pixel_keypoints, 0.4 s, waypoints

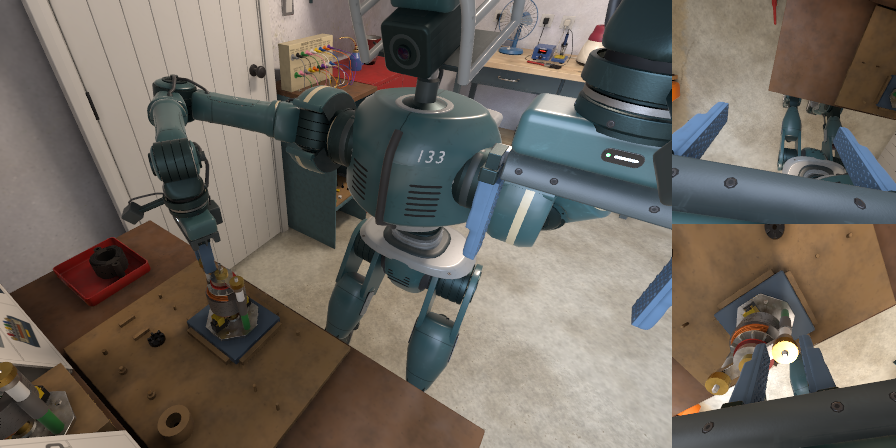R -248 68 665, -1 79 61, -60 -49 63, 32. L 167 37 270, -1 79 61, -82 -36 45, 110. Base. Camera 640, 1 -79 -61

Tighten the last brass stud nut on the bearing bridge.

R354474500377553524361551477 L796344500 B500500500
